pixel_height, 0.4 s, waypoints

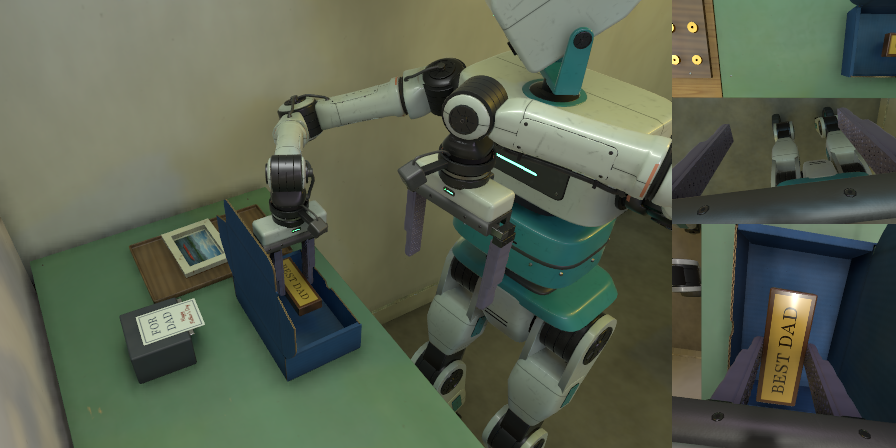R -82 790 797, 0 100 1, -86 1 -50, 49. L 160 566 593, 0 100 0, -63 0 78, 128. Base. Camera 895, 0 63 78, 100 0 0

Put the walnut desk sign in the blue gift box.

R295284106499500500490 L447269330 B500500500
